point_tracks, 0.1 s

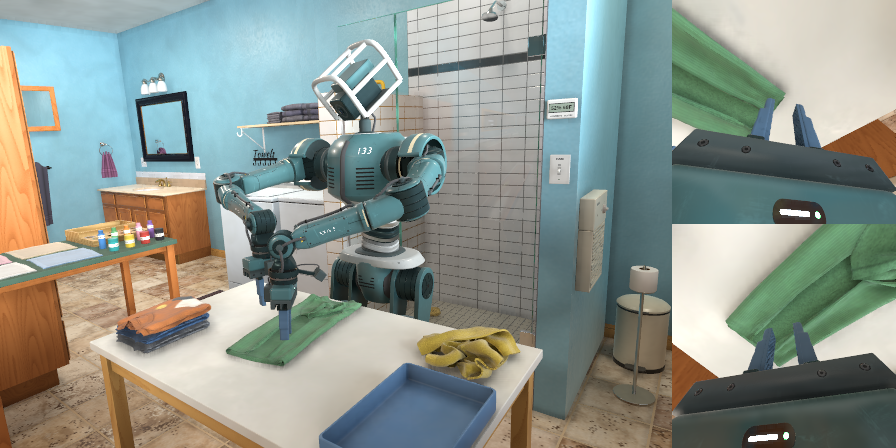R -178 199 1209, 6 98 20, 82 -16 55, 27. L -118 253 1068, 2 99 15, -3 15 -99, 27. Base. Camera 1382, -5 -98 -20
0: (263.9, 254.4, 1.185)
1: (260.0, 300.2, 1.196)
2: (275.9, 295.8, 1.221)
10: (282.9, 281.1, 1.050)
11: (283.3, 334.7, 1.045)
12: (286.2, 326.9, 1.091)
base: (0.000, 0.000, 0.000)

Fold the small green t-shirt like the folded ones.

0: (253.1, 261.0, 1.169)
1: (249.7, 307.8, 1.177)
2: (264.9, 302.7, 1.207)
10: (280.1, 284.3, 1.053)
11: (279.7, 337.6, 1.049)
12: (284.9, 329.6, 1.095)
